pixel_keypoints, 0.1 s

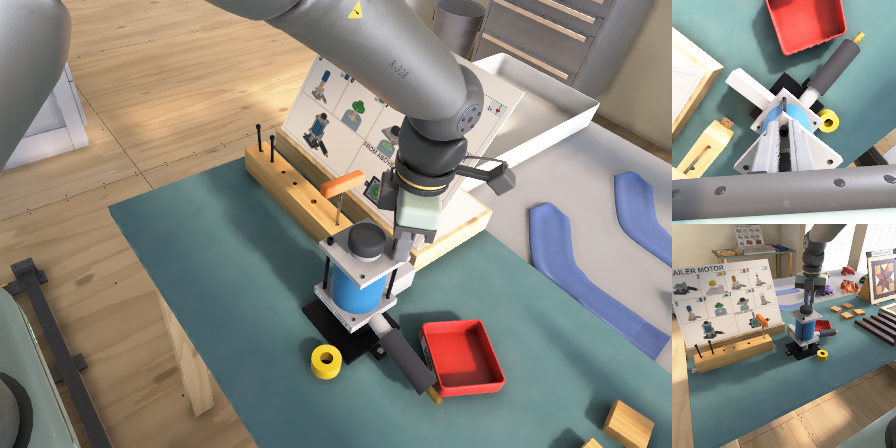R 87 32 639, -10 70 71, -11 70 -70, 9. Camera 1474, 9 -70 -71

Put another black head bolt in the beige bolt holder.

R585429495565523491564540500
